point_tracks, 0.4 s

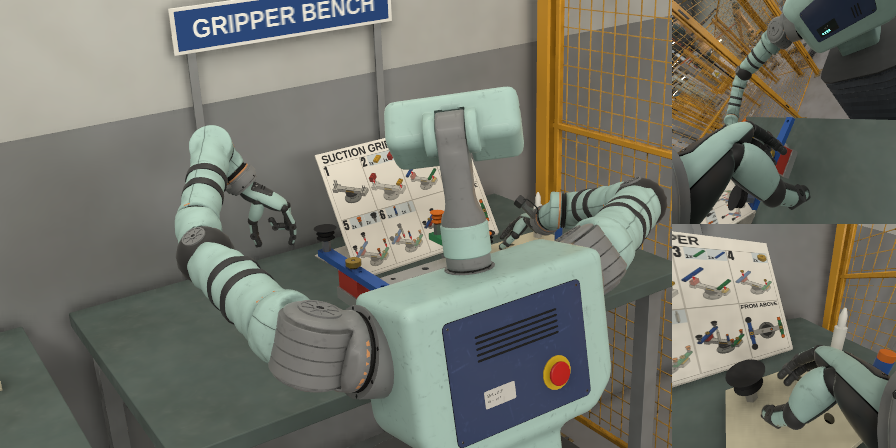R 385 39 2055, -63 63 45, 27 -36 89, 37, tips 13 15 104, 18 64 105, 4 64 105. L -113 31 1662, 7 93 35, -100 6 4, 31, tips 13 -9 104, 13 -70 105, 6 -37 62. Base. Camera 845, -7 -93 -36
0: (541.7, 206.6, 2.002)
1: (501.8, 245.0, 2.030)
2: (504.4, 235.6, 2.081)
3: (0.013, 0.015, 0.104)
4: (0.018, 0.064, 0.105)
5: (0.004, 0.064, 0.105)
10: (267.6, 177.9, 1.620)
11: (260.2, 240.4, 1.663)
12: (287.7, 238.7, 1.661)
13: (0.013, -0.009, 0.104)
14: (0.013, -0.070, 0.105)
15: (0.006, -0.037, 0.062)
base: (0.000, 0.000, 0.000)

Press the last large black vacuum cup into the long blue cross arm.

0: (525.4, 209.9, 2.014)
1: (486.4, 248.4, 2.042)
2: (489.2, 238.8, 2.093)
3: (0.013, 0.014, 0.104)
5: (0.004, 0.065, 0.105)
10: (267.4, 177.9, 1.620)
11: (260.1, 240.4, 1.663)
12: (287.6, 238.8, 1.661)
13: (0.014, -0.009, 0.104)
